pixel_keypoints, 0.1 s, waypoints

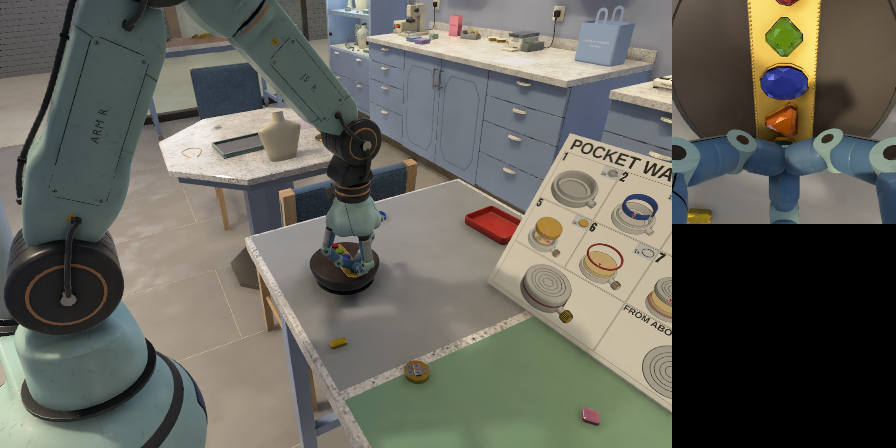R 34 81 803, 4 86 51, 100 1 -10, 0, tips 0 -7 133, 7 4 133, -7 4 133. Camera 534, -5 -86 -51

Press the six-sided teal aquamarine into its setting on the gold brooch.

R501453454503539468520537464t500491504i509505503m491506503
